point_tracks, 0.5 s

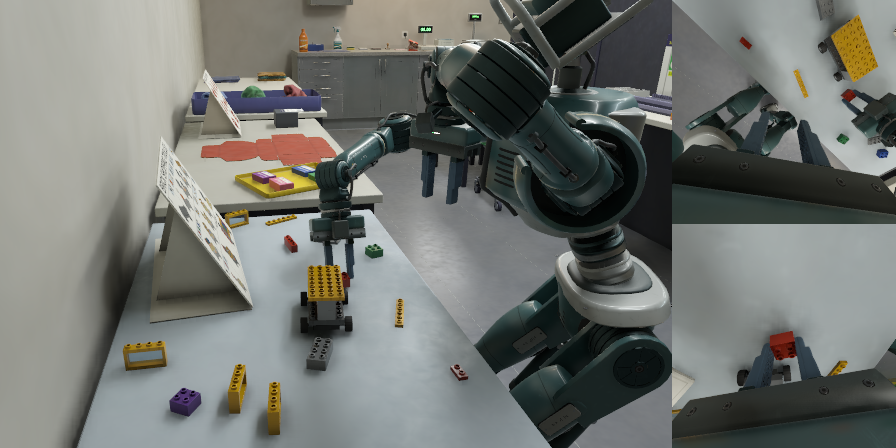R 10 105 1144, 8 100 2, 98 -8 20, 30. L 178 -53 928, -1 93 36, -69 -27 67, 40. Base. Camera 533, 0 -93 -36
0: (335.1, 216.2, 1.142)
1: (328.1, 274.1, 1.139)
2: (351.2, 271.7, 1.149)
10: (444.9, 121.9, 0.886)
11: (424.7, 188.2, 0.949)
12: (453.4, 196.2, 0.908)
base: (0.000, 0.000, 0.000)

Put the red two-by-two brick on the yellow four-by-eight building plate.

0: (333.8, 183.3, 1.085)
1: (331.6, 243.5, 1.085)
2: (342.1, 242.9, 1.087)
10: (445.0, 121.9, 0.886)
11: (424.8, 188.1, 0.949)
12: (453.5, 196.2, 0.908)
